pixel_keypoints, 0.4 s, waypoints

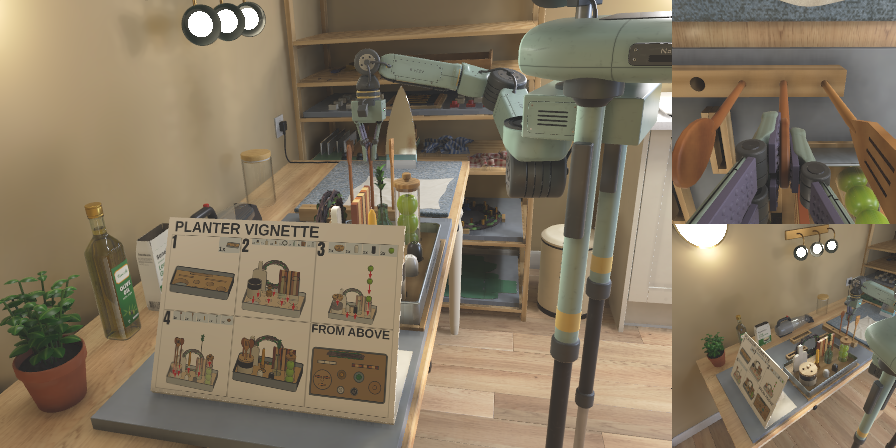R 95 -193 1562, 5 96 29, 96 4 -28, 5. Base. Camera 625, -7 -93 -37

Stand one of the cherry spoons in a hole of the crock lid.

R532296482531364482536364483 B500500500
